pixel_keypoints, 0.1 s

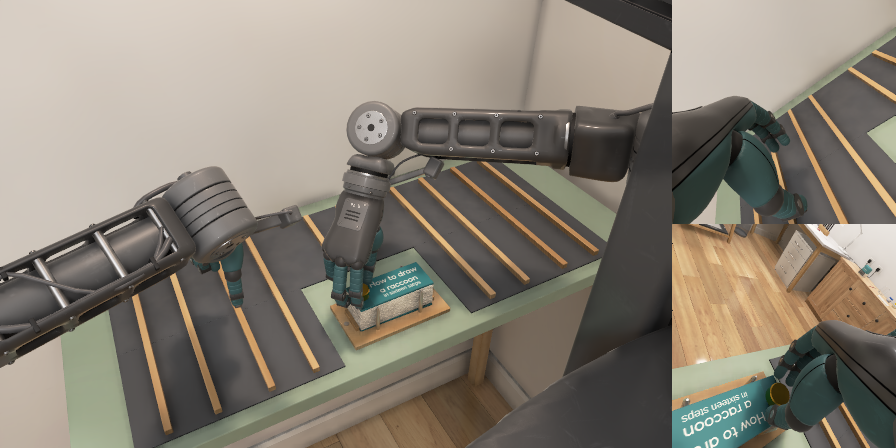R 34 91 794, 5 77 64, -44 59 -68, 32, tips 16 23 125, 24 70 126, 6 70 125, -10 42 61. L -145 74 747, 5 76 65, 42 58 -70, 61, tips 15 -9 124, 24 -85 125, 6 -85 125, -10 -40 66. Base. Camera 1469, -6 -77 -63

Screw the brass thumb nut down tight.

R521497501522576501524612499t500501500i500500500m500501500r500499504 L375477500401612498383551502t500500500i500500499m500500500r500500500 B500500500
